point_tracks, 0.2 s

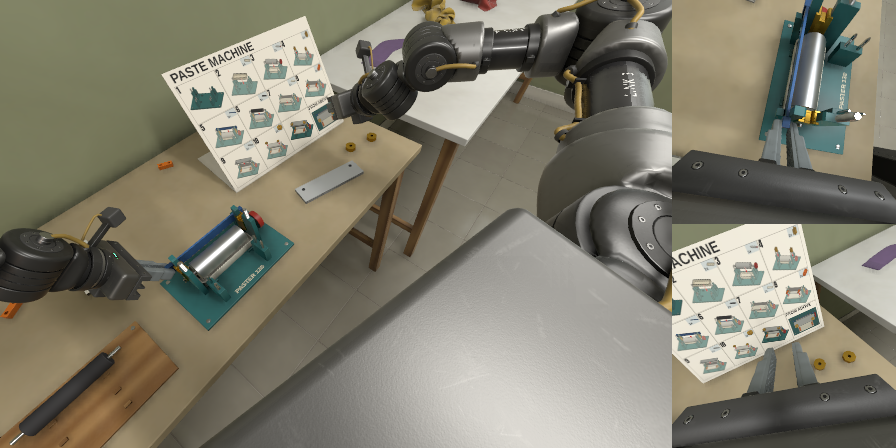R 4 -278 696, -43 -23 87, 85 -43 31, 24. L -335 92 577, 31 19 93, 79 50 -37, 9. Base. Camera 1394, 0 -58 -81
0: (362.6, 97.5, 0.591)
1: (328.5, 107.3, 0.689)
2: (344.4, 101.6, 0.702)
10: (97.8, 267.3, 0.466)
11: (167.3, 274.6, 0.572)
12: (158.8, 266.3, 0.583)
base: (0.000, 0.000, 0.000)

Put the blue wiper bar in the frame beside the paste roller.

10: (100.5, 269.2, 0.471)
11: (167.5, 274.7, 0.579)
12: (161.6, 269.0, 0.586)
